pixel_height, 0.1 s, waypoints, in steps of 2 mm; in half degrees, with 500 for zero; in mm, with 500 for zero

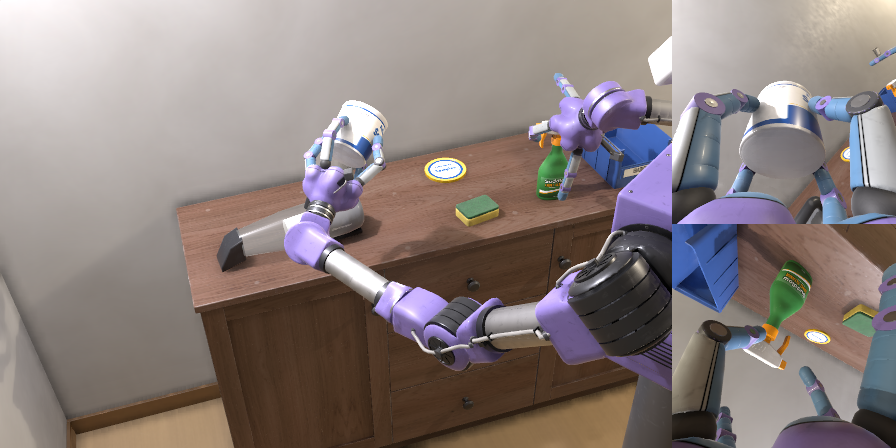R 462 1018 1622, -17 70 70, -98 -16 -8, 76, tips 0 -48 179, 146 0 158, 0 48 179, -146 0 157. L -31 891 1460, 38 -35 86, 88 -14 -45, 98, tips 0 59 178, 59 0 178, 0 -58 178, -57 0 178. Camera 2031, -5 61 79, 100 8 0

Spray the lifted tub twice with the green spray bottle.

R558138499499501501499t500500500i500500500m500500500r500500500 L351140570500500500485t500491498i487501498m501511498r509502499
